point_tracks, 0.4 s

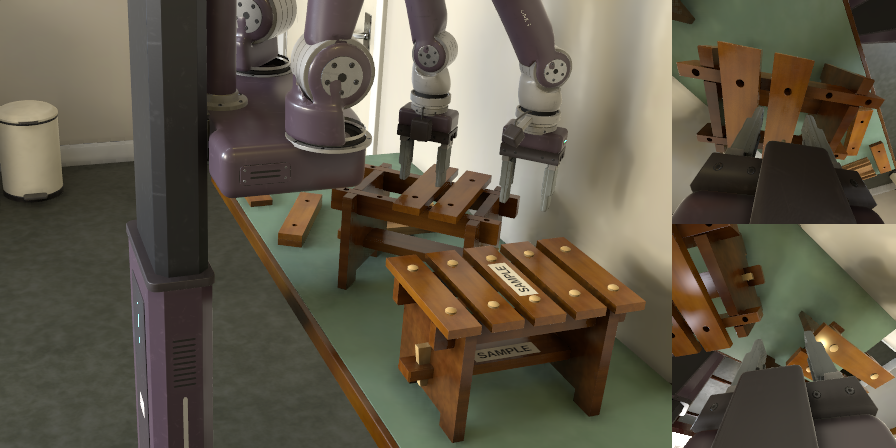R 311 -43 1534, -5 90 43, 91 22 -35, 56. L 155 -88 1665, -5 90 43, -91 -22 36, 56. Base. Camera 842, 5 -91 -42
0: (534.8, 127.3, 1.483)
1: (501.7, 191.7, 1.547)
2: (547.4, 201.5, 1.521)
10: (428.3, 109.4, 1.614)
11: (402.0, 169.4, 1.679)
12: (442.2, 178.1, 1.652)
base: (0.000, 0.000, 0.000)

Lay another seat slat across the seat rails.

0: (534.9, 127.3, 1.483)
1: (501.7, 191.8, 1.547)
2: (547.5, 201.5, 1.520)
10: (428.2, 105.1, 1.612)
11: (401.9, 165.4, 1.677)
12: (442.1, 174.0, 1.650)
